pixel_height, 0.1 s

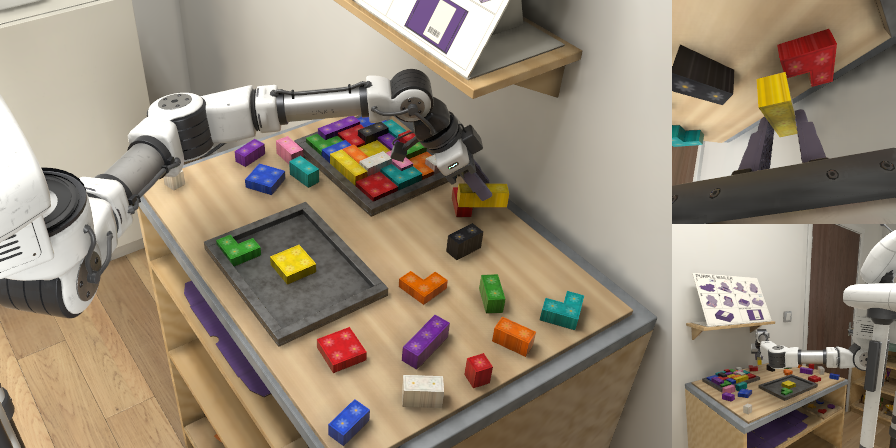R 251 861 1095, 59 80 0, 1 0 100, 26. Base. Camera 953, 0 65 76, 100 0 0

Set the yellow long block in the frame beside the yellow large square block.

R455170098500509500489 B500500500
